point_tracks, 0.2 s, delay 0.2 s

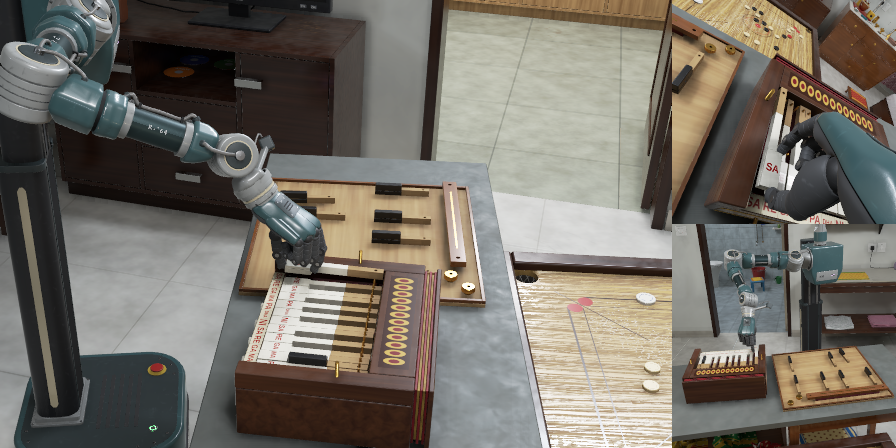R -65 67 1576, -2 84 54, 95 19 -25, 23, tips 14 20 125, 21 74 126, 6 43 74, -10 40 66, -21 39 60. Base. Camera 960, 2 -87 -49
0: (296.5, 202.2, 1.511)
1: (284.3, 260.5, 1.582)
2: (308.7, 265.7, 1.571)
3: (0.014, 0.020, 0.125)
4: (0.021, 0.074, 0.126)
5: (0.006, 0.043, 0.074)
6: (-0.010, 0.040, 0.066)
7: (-0.021, 0.039, 0.060)
base: (0.000, 0.000, 0.000)

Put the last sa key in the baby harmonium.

0: (296.1, 203.1, 1.512)
1: (288.1, 262.0, 1.582)
2: (304.1, 265.4, 1.575)
3: (0.016, 0.033, 0.123)
4: (0.020, 0.062, 0.124)
5: (0.006, 0.044, 0.074)
